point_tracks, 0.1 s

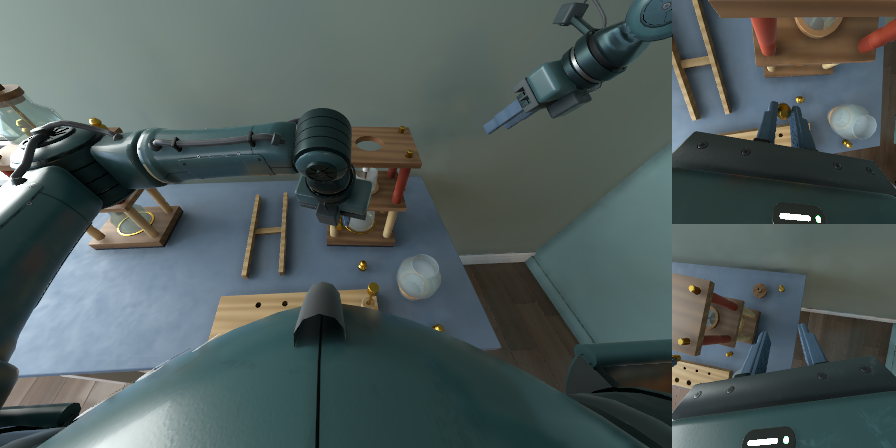R 322 -195 435, -20 20 96, 92 -30 26, 40. L 7 -12 443, 10 35 93, 96 22 -19, 18. Base. Head -3 50. Camera 532, 0 -64 -77
0: (577.0, 69.8, 0.320)
1: (489.1, 125.7, 0.427)
2: (511.6, 119.9, 0.443)
10: (331.6, 186.1, 0.331)
11: (348.0, 218.8, 0.440)
12: (329.4, 214.6, 0.447)
base: (0.000, 0.000, 0.000)
head: (-0.051, 0.873)

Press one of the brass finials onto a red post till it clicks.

0: (577.1, 69.7, 0.320)
1: (489.2, 125.7, 0.427)
2: (511.8, 119.8, 0.443)
10: (327.0, 151.5, 0.302)
11: (344.5, 195.4, 0.411)
12: (327.1, 191.9, 0.417)
